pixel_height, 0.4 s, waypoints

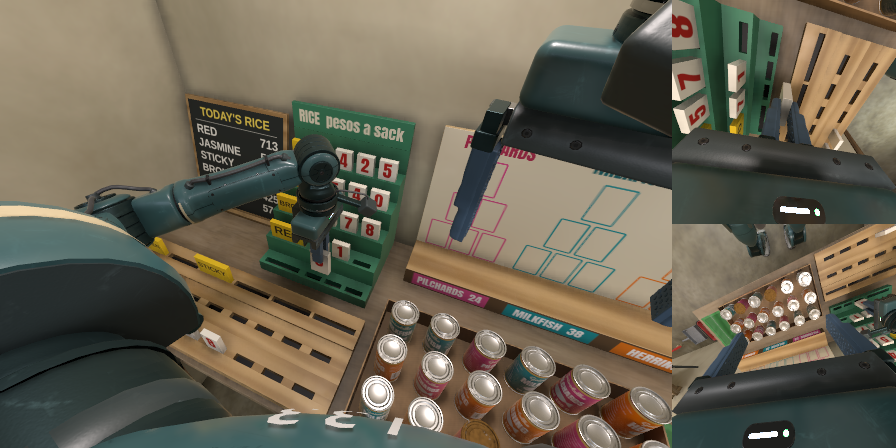R 144 152 133, 0 100 0, -83 0 56, 110. L -31 454 404, -1 100 0, -42 -1 -91, 11. Base. Head 34 43. Camera 623, 0 68 73, 100 0 0

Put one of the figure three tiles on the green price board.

R556255471 L359245153500500500495 B500500500 E500500
